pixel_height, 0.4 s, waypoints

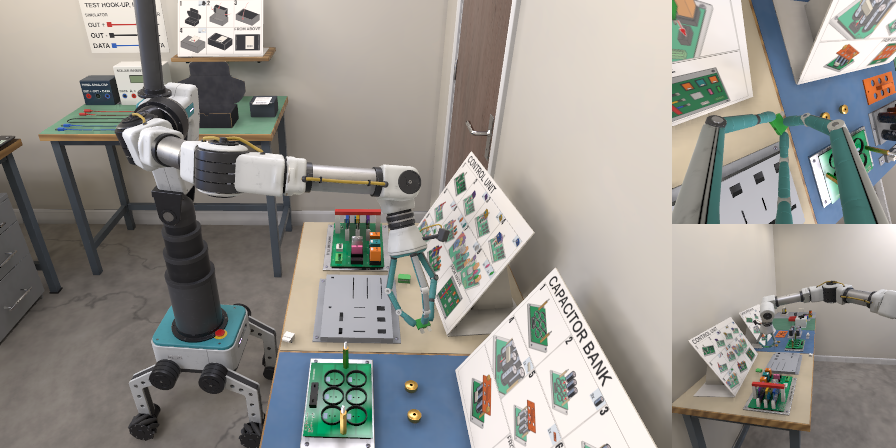R 173 732 834, 21 85 -48, -74 -18 -65, 20, tips 0 -22 199, 5 3 197, -19 11 199. Base. Camera 799, -1 51 86, 100 2 0

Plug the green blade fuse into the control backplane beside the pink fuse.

R389301079560509506483t500507499i497498499m508493497 B500500500
